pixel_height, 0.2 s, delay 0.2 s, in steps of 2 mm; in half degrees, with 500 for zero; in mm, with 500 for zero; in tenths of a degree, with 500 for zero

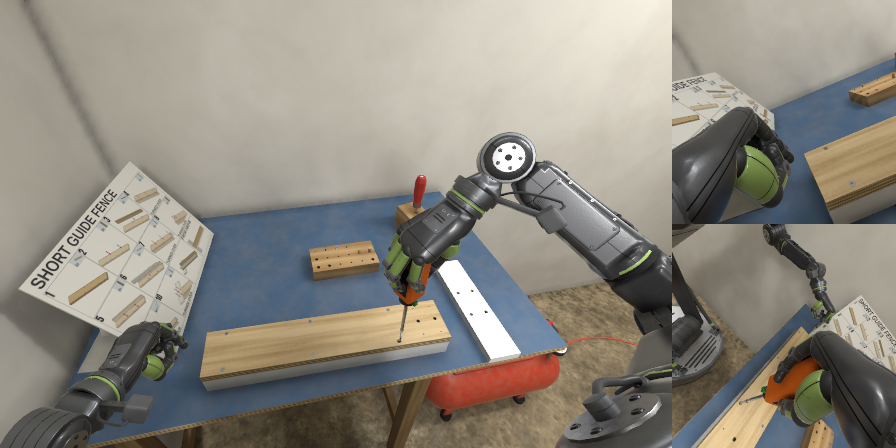R 137 395 336, -3 100 1, -91 -2 -42, 23, tips 1 25 122, 21 51 121, 4 75 126, -11 79 121, -28 67 110. L -287 540 312, 28 83 48, 16 46 -88, 0, tips 21 -44 80, 17 -48 124, 6 -44 75, -10 -40 66, -22 -38 59. Base. Camera 1448, 0 63 78, 100 0 0

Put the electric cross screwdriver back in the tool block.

R419286523500500500485t509547478i499500500m501470487r500493499l509497499 L180345454500500500500t500500500i499500500m500501500r500500500l501500501 B500500500
